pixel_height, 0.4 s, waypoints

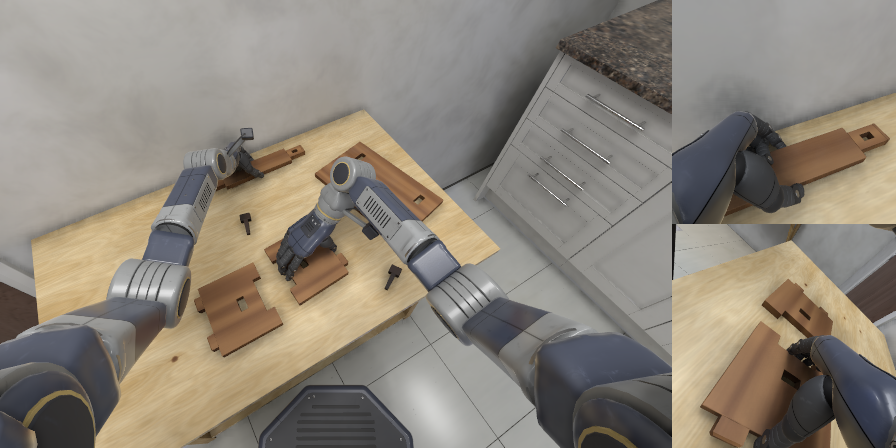R -58 678 334, -3 100 -2, -82 -4 -57, 96, tips 16 -15 122, 21 109 123, 4 108 124, -13 108 121, -28 103 103. L -225 674 625, 43 87 25, 50 0 -87, 29, tips 16 -15 125, 15 -76 125, 6 -44 72, -10 -40 63, -21 -39 57. Base. Head 0 57. Camera 689, 0 84 54, 100 0 0

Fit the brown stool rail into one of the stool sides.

R309260015498501501497t499539503i500477505m500490501r501496501 L254165016500500500485t502462488i506538487m500500495r500500495l501499497 B500500500
